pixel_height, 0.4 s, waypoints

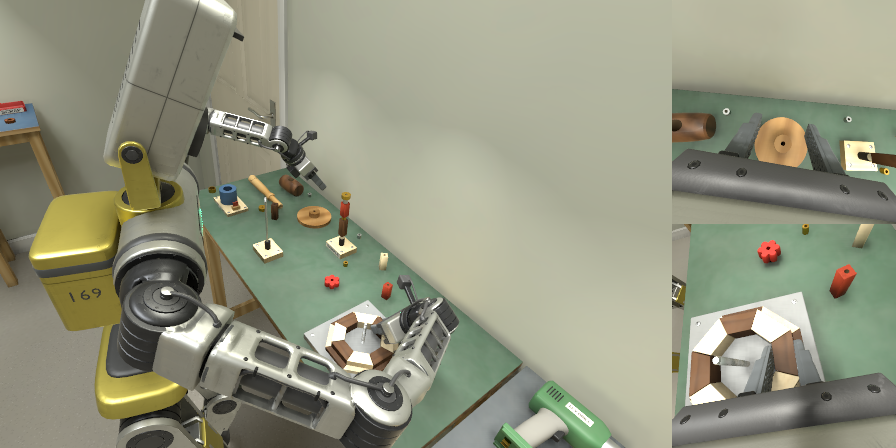R 158 735 609, -37 77 52, 81 -1 59, 27. L -17 646 1115, 54 79 29, 47 0 -88, 58. Base. Camera 780, 4 59 81, 100 -7 0

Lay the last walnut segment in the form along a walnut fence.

R381325044499500499515 L317180135 B500500500
